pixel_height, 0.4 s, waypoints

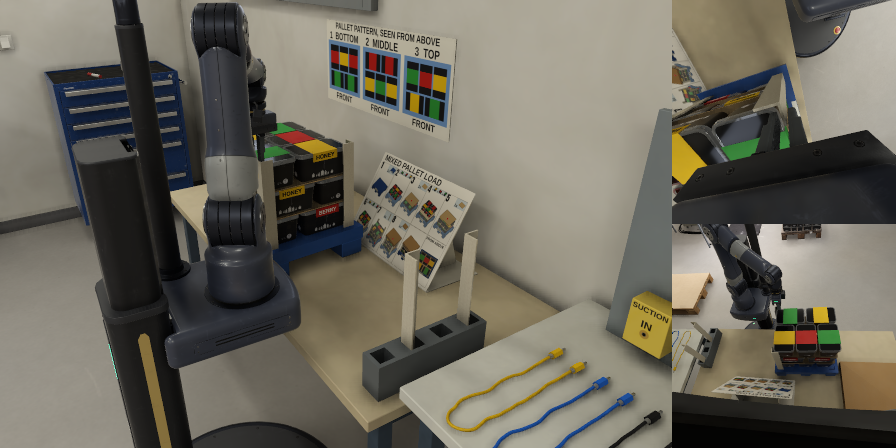R -218 478 1384, 0 100 0, -84 0 -55, 14. Base. Camera 841, -1 44 90, 100 2 0

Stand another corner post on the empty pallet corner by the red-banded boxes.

R256157368500500500500 B500500500
